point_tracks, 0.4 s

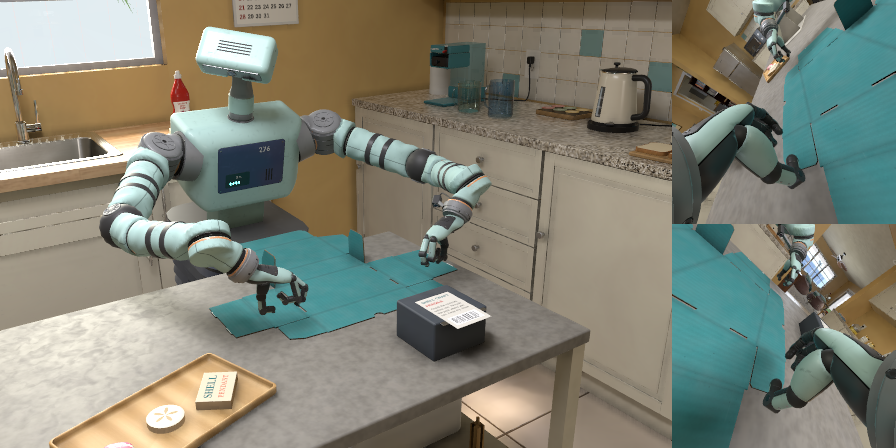R -94 163 1200, 20 90 39, 96 -26 11, 22, tips 14 15 90, 14 63 91, 5 37 63. L 208 91 1369, -10 97 21, 62 -11 77, 22, tips 14 -15 90, 14 -63 91, 5 -36 63. Base. Camera 605, -3 -94 -34
0: (269.6, 253.1, 1.153)
1: (274.2, 312.2, 1.197)
2: (295.7, 306.0, 1.202)
3: (0.014, 0.015, 0.090)
4: (0.014, 0.063, 0.091)
5: (0.005, 0.037, 0.063)
10: (438.8, 211.0, 1.343)
11: (436.2, 263.8, 1.385)
12: (426.4, 266.9, 1.353)
13: (0.014, -0.015, 0.090)
14: (0.014, -0.063, 0.091)
15: (0.005, -0.036, 0.063)
base: (0.000, 0.000, 0.000)

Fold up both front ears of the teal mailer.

0: (274.1, 262.9, 1.146)
1: (278.2, 322.5, 1.189)
2: (300.2, 316.3, 1.193)
4: (0.013, 0.063, 0.091)
10: (443.3, 218.9, 1.336)
11: (441.3, 271.9, 1.377)
12: (431.6, 275.3, 1.345)
